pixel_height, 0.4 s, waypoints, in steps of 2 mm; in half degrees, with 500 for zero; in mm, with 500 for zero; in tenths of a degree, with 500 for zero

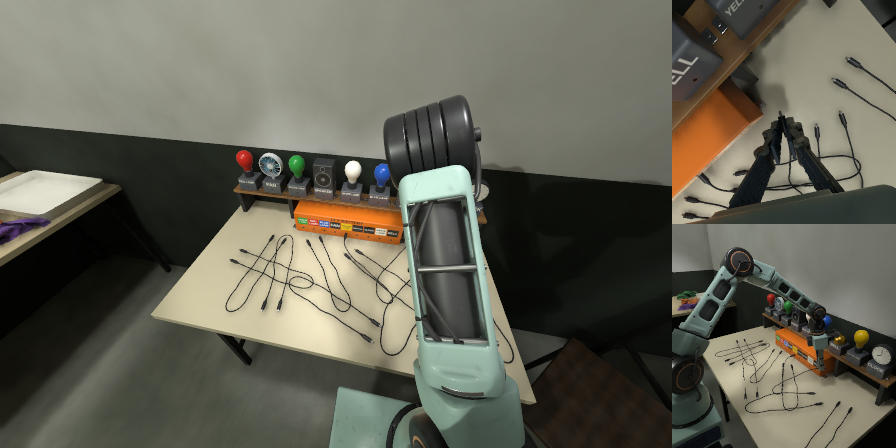R 281 578 557, 11 99 13, 77 0 -64, 10. Base. Camera 1512, 0 68 73, 100 0 0

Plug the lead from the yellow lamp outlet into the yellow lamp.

R436216494500454500490 B500500500
